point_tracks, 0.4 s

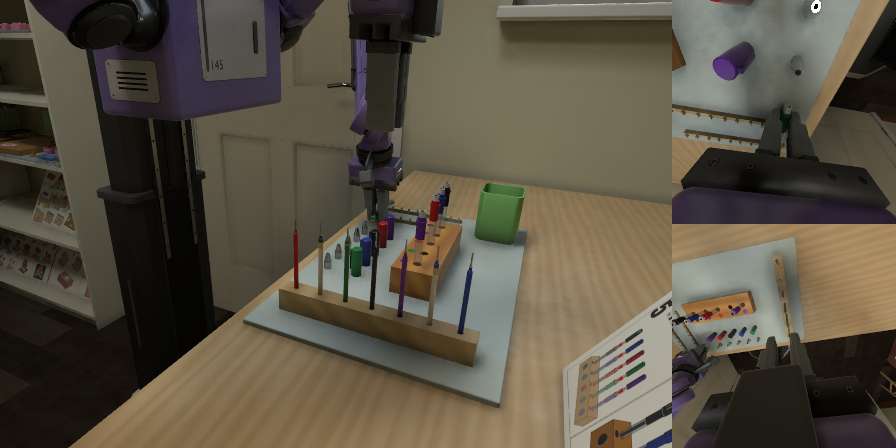R 52 -112 446, -2 93 37, -42 33 -85, 20. L 86 -23 880, 9 81 58, -90 -18 39, 14. Base. Camera 333, 2 -93 -37
0: (392.7, -14.2, 0.401)
1: (390.3, 113.9, 0.463)
2: (377.9, 118.3, 0.429)
10: (374.2, 159.9, 0.810)
11: (368.9, 210.6, 0.886)
12: (384.3, 213.3, 0.873)
base: (0.000, 0.000, 0.000)

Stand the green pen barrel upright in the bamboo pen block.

0: (392.5, -14.3, 0.401)
1: (390.1, 113.8, 0.463)
2: (377.8, 118.2, 0.429)
10: (382.5, 127.4, 0.799)
11: (381.0, 189.0, 0.843)
12: (391.1, 188.8, 0.837)
